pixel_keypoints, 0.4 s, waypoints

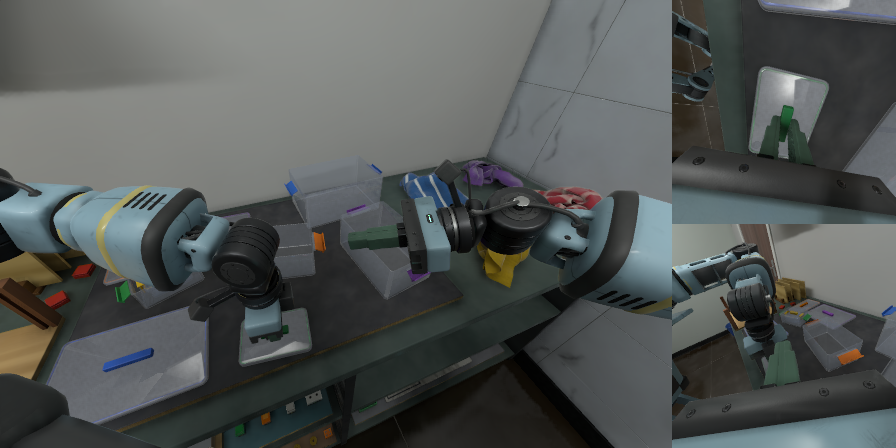R 32 25 377, -96 14 23, 9 -64 76, 0. L -115 197 459, 0 76 65, -23 -63 74, 12. Base. Camera 487, 0 -76 -65

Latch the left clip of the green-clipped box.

R602508499519532494520515504 L349507467375576462376587482 B500500500
